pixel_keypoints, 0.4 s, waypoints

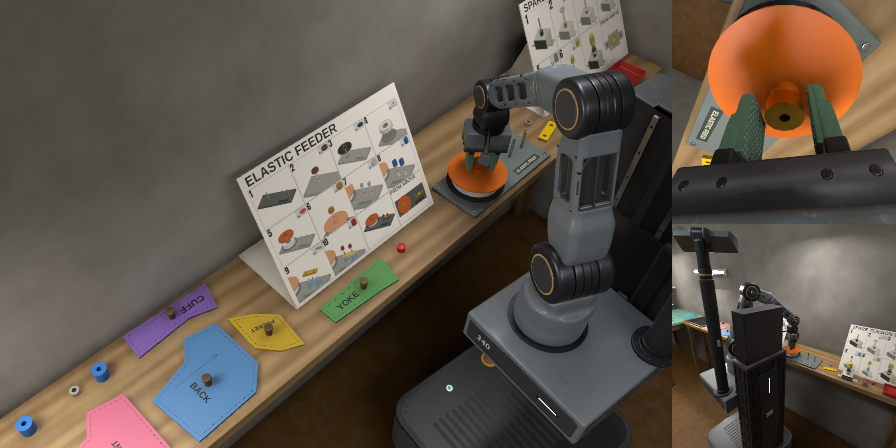R 328 -142 1481, 0 66 75, -100 -2 1, 40. Base. Camera 1906, 0 -66 -75

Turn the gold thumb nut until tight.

R652344500646406500638406500 B500500500
